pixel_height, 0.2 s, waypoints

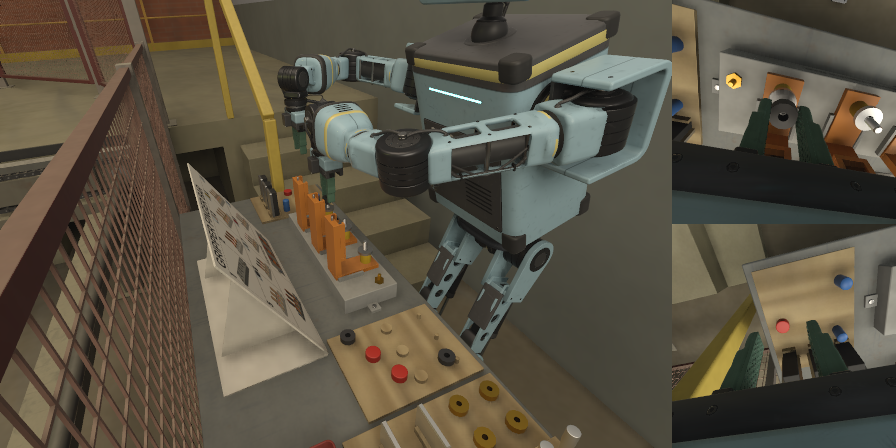R -130 385 1108, 1 100 0, 40 0 -92, 47. L -38 435 862, 1 100 0, 39 -1 -92, 27. Base. Camera 546, -2 52 85, 100 4 0

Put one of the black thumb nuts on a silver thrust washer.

R300147161500500500500 L328195109500499500474 B500500500
